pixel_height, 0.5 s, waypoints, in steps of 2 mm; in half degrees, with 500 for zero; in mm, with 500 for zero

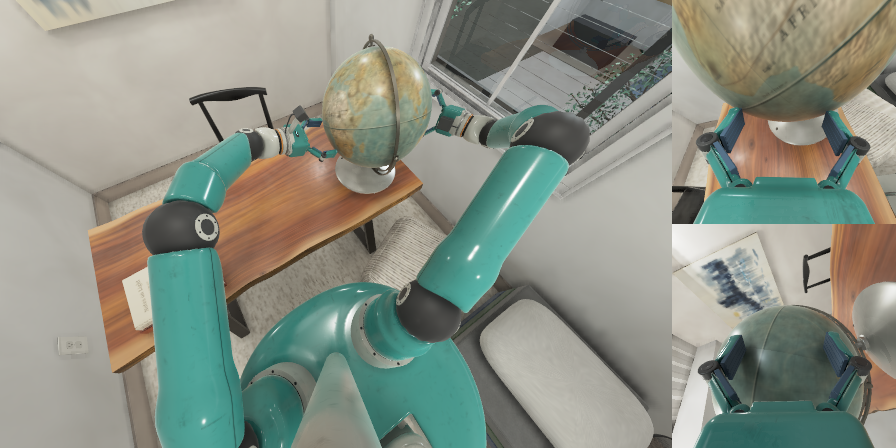R 249 470 629, -78 13 61, -9 94 -32, 96. L -23 478 518, 81 34 48, 41 25 -88, 96. Camera 1496, 0 90 44, 100 0 0

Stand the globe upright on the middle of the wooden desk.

R411108516500498501499 L327135513501500500500
